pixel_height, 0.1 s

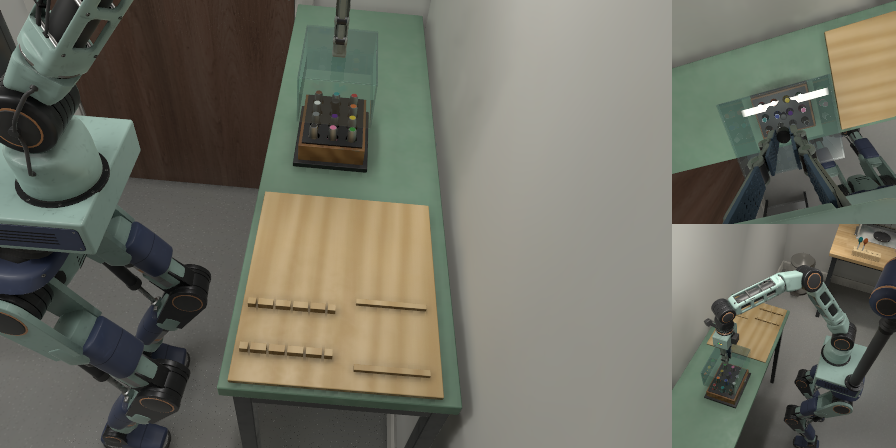R 45 536 919, 0 100 0, -5 0 -100, 21. Camera 779, 5 76 65, 100 -7 0

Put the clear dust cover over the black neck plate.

R338045234500500500479
